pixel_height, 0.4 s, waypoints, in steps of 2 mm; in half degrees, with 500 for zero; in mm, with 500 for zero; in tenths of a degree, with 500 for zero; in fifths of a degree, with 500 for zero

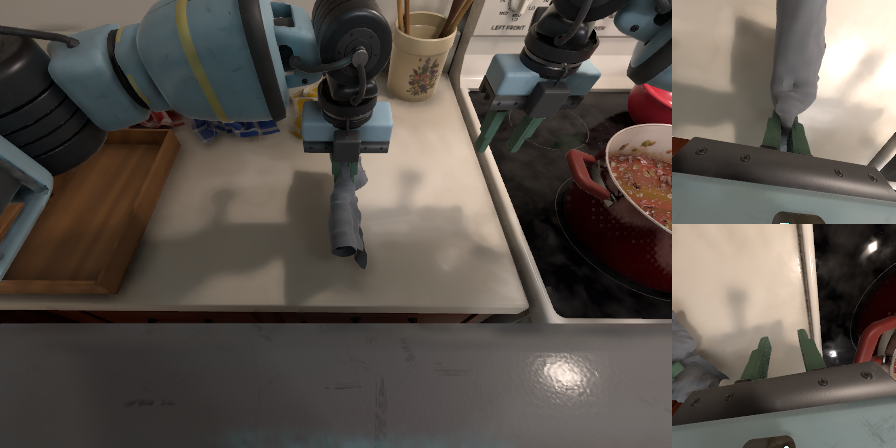R 248 306 344, 0 100 0, 100 0 1, 38. L 13 347 310, 0 100 0, 100 0 -1, 9. Base. Head 0 57. Camera 1361, 0 84 54, 100 0 0

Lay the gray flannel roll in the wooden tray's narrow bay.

R498141528 L339173510500500500497 B500500500
